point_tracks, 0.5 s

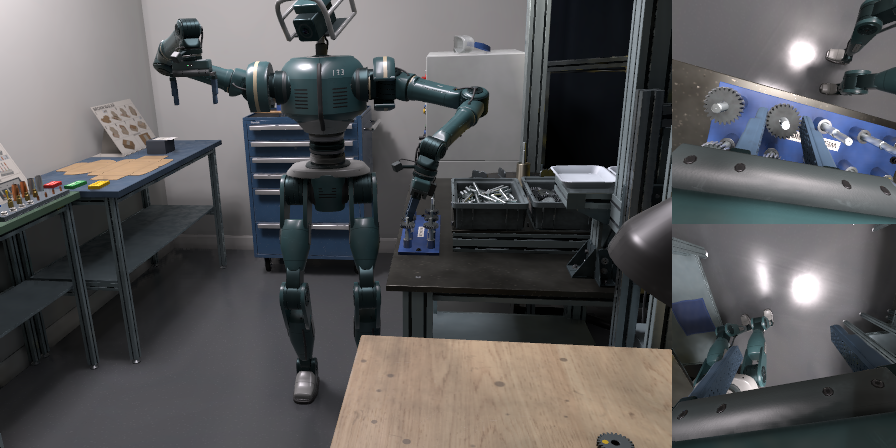R -430 -379 1851, 4 95 30, -100 2 7, 110. L 217 -26 1784, -28 90 33, 12 -31 94, 41. Base. Camera 1410, -4 -95 -30
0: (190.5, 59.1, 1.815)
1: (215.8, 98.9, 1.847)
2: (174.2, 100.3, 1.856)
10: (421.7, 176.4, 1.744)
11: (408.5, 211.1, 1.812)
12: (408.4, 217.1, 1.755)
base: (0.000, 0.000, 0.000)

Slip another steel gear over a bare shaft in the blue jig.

0: (190.5, 59.2, 1.815)
1: (215.8, 98.9, 1.847)
2: (174.2, 100.3, 1.856)
10: (421.6, 176.4, 1.744)
11: (408.5, 210.4, 1.819)
12: (408.3, 217.9, 1.748)
